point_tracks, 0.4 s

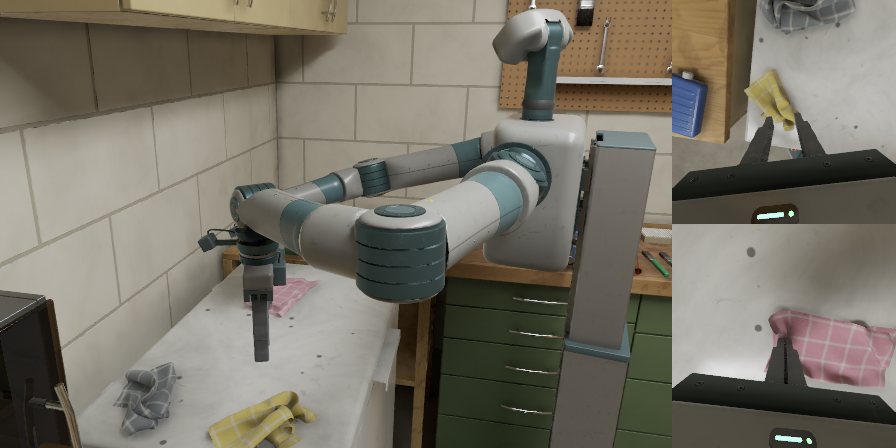R -185 212 1474, -1 95 30, 40 -27 87, 2. L -130 217 979, -1 95 30, -10 -30 95, 39. Base. Camera 665, 1 -95 -30
0: (264.2, 260.8, 1.438)
1: (263.2, 304.6, 1.464)
2: (267.5, 301.4, 1.483)
10: (258.7, 283.4, 0.943)
11: (261.5, 337.5, 1.007)
12: (260.7, 354.8, 0.951)
base: (0.000, 0.000, 0.000)

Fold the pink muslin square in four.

0: (267.0, 251.6, 1.447)
1: (264.6, 296.3, 1.464)
2: (268.9, 293.7, 1.484)
10: (258.8, 283.2, 0.943)
11: (261.6, 337.4, 1.007)
12: (260.8, 354.6, 0.951)
